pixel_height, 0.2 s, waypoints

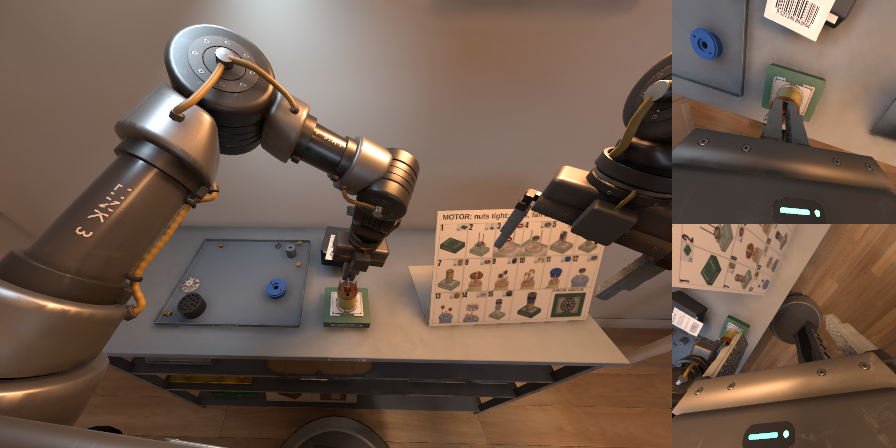R 299 250 195, 0 100 0, 70 0 -71, 110. L 31 456 317, -21 98 0, 98 21 -1, 7. Base. Camera 590, 0 67 74, 100 0 0

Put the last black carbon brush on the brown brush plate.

R549261340 L348276128500501500493
